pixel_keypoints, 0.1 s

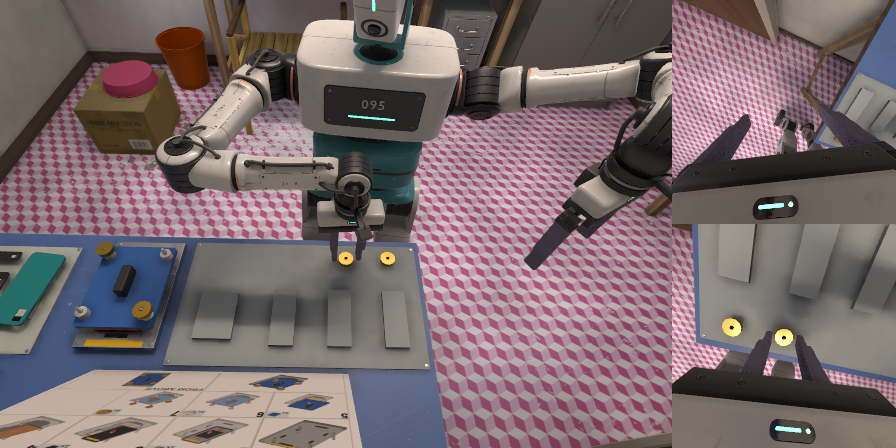R 23 69 836, -3 60 80, -100 4 -7, 44. L 400 37 645, -3 60 80, -87 38 -31, 128. Base. Camera 743, 3 -60 -80

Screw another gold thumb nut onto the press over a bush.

R512499504523543503495545503 L764465501
